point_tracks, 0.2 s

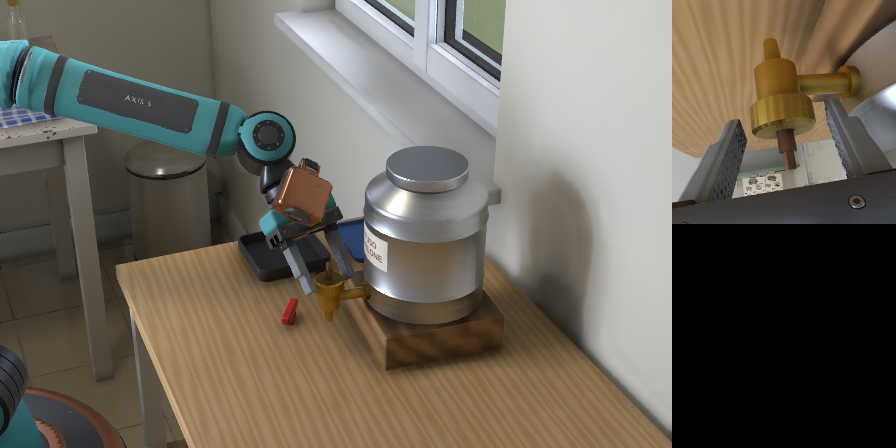R -12 80 1650, 42 90 -14, 80 -29 52, 60. Camera 1843, -1 -87 -49
0: (293.2, 204.5, 1.667)
1: (304.9, 286.0, 1.629)
2: (348.7, 268.7, 1.670)

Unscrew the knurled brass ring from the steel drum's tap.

0: (304.3, 201.3, 1.676)
1: (301.9, 282.9, 1.636)
2: (351.8, 271.2, 1.663)
